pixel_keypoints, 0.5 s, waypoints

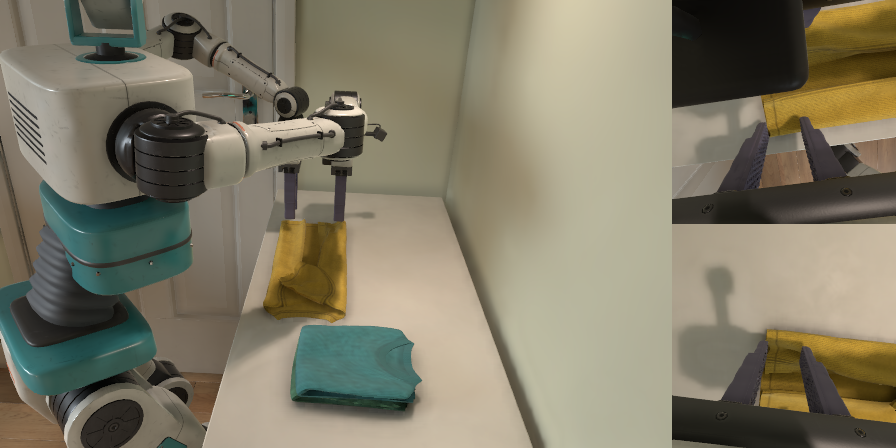R 8 -30 1322, -5 89 45, -2 45 -89, 42. L -108 -36 1321, -4 89 45, -2 45 -89, 42. Base. Camera 630, 5 -89 -45

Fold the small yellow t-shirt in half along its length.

R505432513502492512502509513 L454430511452506512455489511 B500500500
